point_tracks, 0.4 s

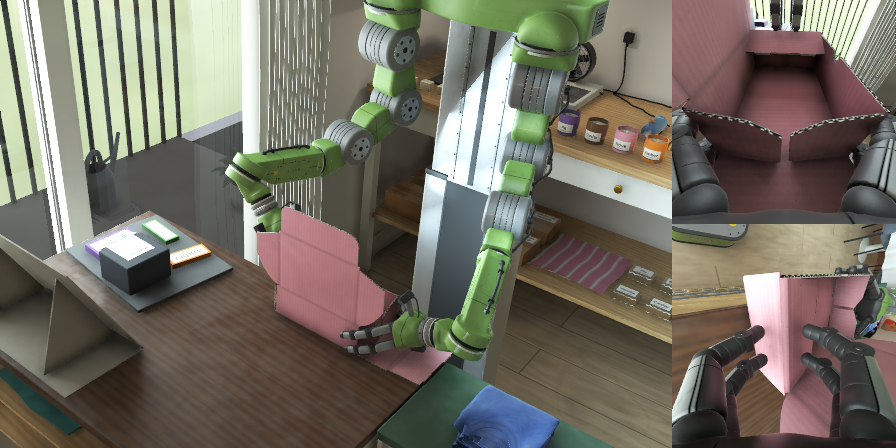R -87 104 1795, 46 89 6, 63 -28 -72, 39, tips 19 -28 147, 18 27 147, -18 28 147, -18 -28 146. L 72 216 1713, -75 -3 66, 62 -38 69, 126, tips 18 82 137, 18 -85 138, -18 -79 141, -18 82 140. Base. Camera 1968, 5 -86 -51
0: (272.5, 222.1, 1.788)
1: (289.2, 271.9, 1.817)
2: (304.8, 265.6, 1.774)
3: (0.019, -0.028, 0.147)
4: (0.018, 0.027, 0.147)
5: (-0.018, 0.028, 0.147)
6: (-0.018, -0.028, 0.146)
10: (413.4, 328.9, 1.634)
11: (387.4, 307.4, 1.764)
12: (347.9, 338.5, 1.663)
13: (0.018, 0.082, 0.137)
14: (0.018, -0.085, 0.138)
15: (-0.018, -0.079, 0.141)
16: (-0.018, 0.082, 0.140)
base: (0.000, 0.000, 0.000)

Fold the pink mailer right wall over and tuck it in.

0: (300.7, 226.2, 1.762)
1: (292.9, 274.7, 1.811)
2: (312.8, 279.4, 1.776)
3: (0.019, -0.028, 0.146)
4: (0.018, 0.028, 0.147)
6: (-0.018, -0.028, 0.147)
10: (413.4, 329.0, 1.635)
11: (387.6, 307.9, 1.765)
12: (348.0, 338.9, 1.664)
13: (0.017, 0.069, 0.143)
14: (0.019, -0.057, 0.149)
15: (-0.017, -0.032, 0.149)
16: (-0.017, 0.031, 0.149)
